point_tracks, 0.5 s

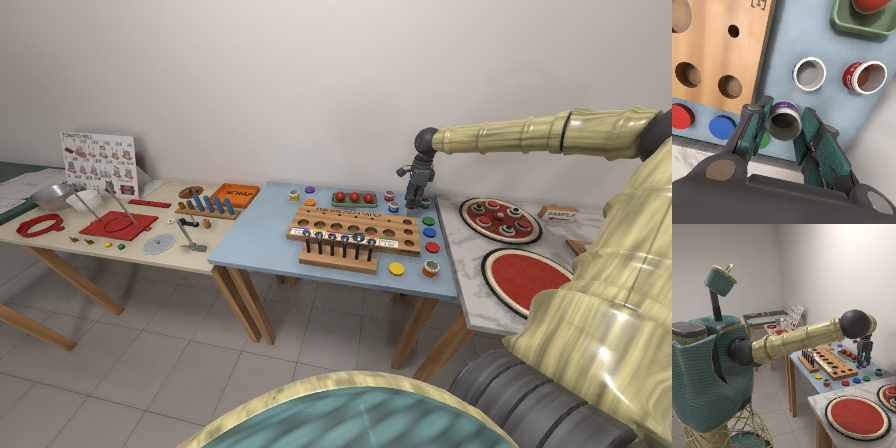R 299 -94 881, 0 75 66, 18 -65 73, 39. Base. Head -24 41. Camera 591, 0 -75 -66
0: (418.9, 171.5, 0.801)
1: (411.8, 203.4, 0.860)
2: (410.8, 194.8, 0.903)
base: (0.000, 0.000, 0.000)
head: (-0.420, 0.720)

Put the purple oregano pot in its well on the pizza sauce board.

0: (391.0, 165.0, 0.762)
1: (385.5, 198.7, 0.822)
2: (385.8, 190.5, 0.862)
